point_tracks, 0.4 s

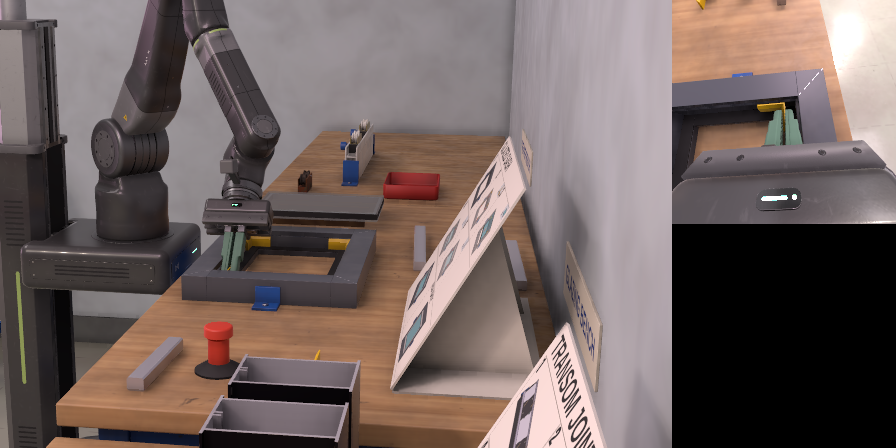R -174 73 1678, -9 87 -49, -99 -3 12, 4. Base. Camera 495, 1 -97 -23
0: (239.2, 204.5, 1.737)
1: (236.5, 267.3, 1.677)
2: (222.5, 266.8, 1.680)
base: (0.000, 0.000, 0.000)

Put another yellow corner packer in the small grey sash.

0: (238.9, 207.5, 1.737)
1: (240.7, 270.6, 1.675)
2: (217.7, 269.7, 1.680)
